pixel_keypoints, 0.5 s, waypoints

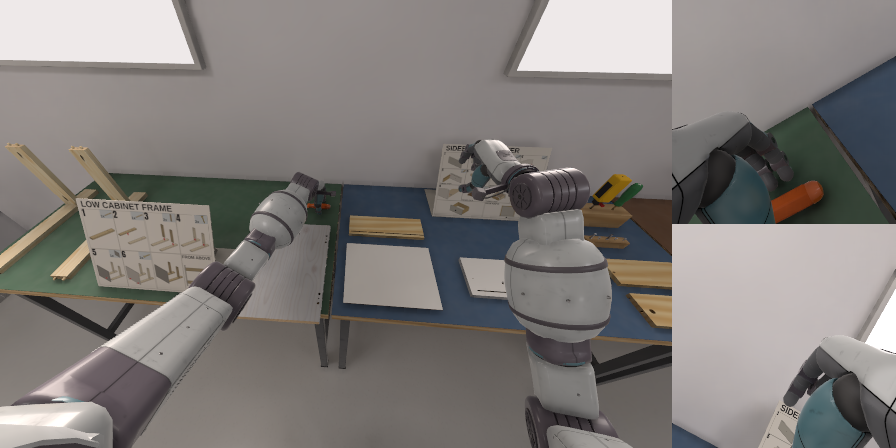R 354 -140 662, -3 14 99, 7 -99 14, 38, tips 22 18 153, 22 98 155, 9 54 93. L -72 -88 1077, 6 60 79, -4 80 -60, 56, tips 22 -17 152, 34 -93 154, 9 -93 155. Base. Head 2 46. Camera 1537, 0 -70 -72

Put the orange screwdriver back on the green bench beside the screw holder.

R656395500626436501626410499t500500500i500499500m500500501 L480436489482474494484458486t500497502i500499500m500500500 B500500500
